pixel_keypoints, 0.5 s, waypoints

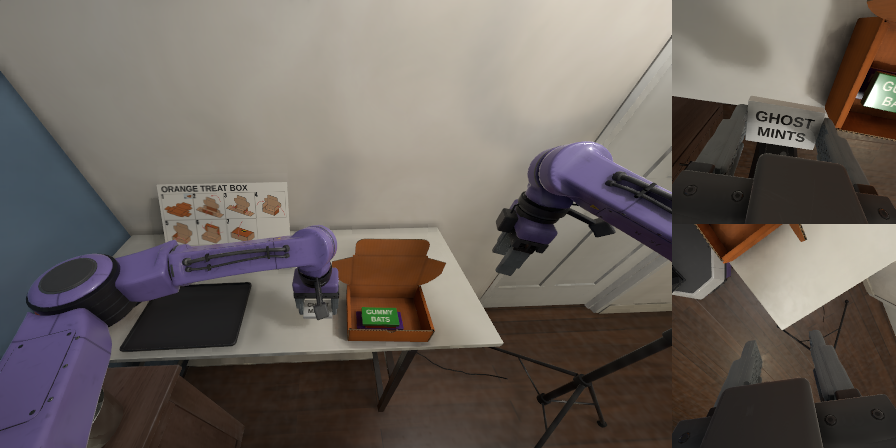R 361 75 495, 0 76 65, 37 -60 71, 50. L -44 204 564, -1 77 64, 100 0 1, 69. Base. Camera 646, 0 -76 -64

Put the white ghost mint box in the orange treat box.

R696485500668568500663534500 L549579576557620565526620569 B500500500
